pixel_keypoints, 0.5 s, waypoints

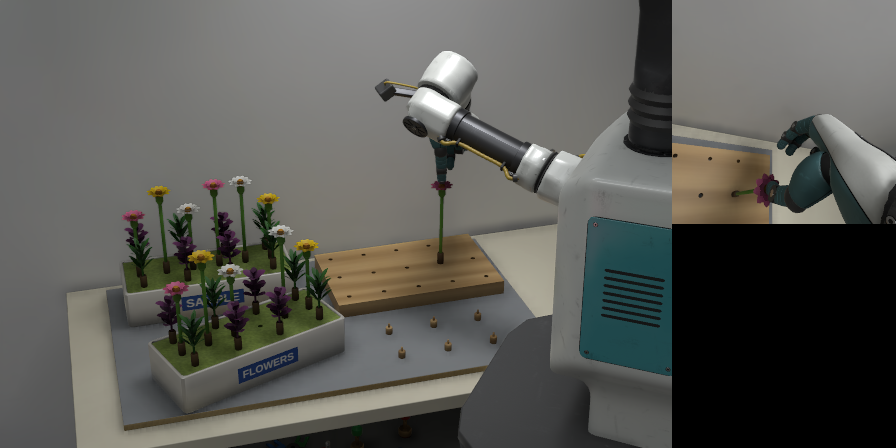R 182 -94 1897, 3 89 45, 18 -45 88, 44, tips 15 17 124, 24 76 125, 6 76 125, -10 40 66, -21 39 60. Base. Camera 989, -2 -89 -46

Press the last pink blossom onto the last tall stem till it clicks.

R607324502605434502608411502t500501501i500500500m500500500l500500499 B500500500
